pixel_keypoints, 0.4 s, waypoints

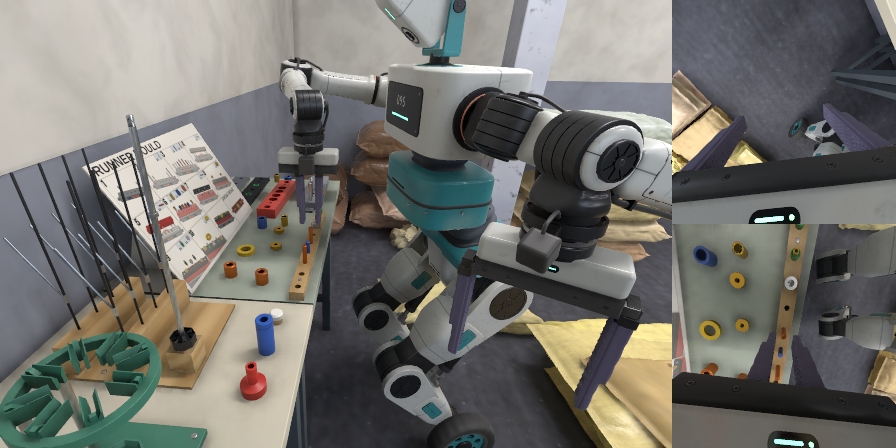R -61 -15 842, -1 90 44, 100 4 -7, 26. L 213 168 418, -1 90 44, -83 -25 49, 128. Base. Camera 450, 1 -90 -44

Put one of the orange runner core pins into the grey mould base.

R472439520464507518483508518 B500500500
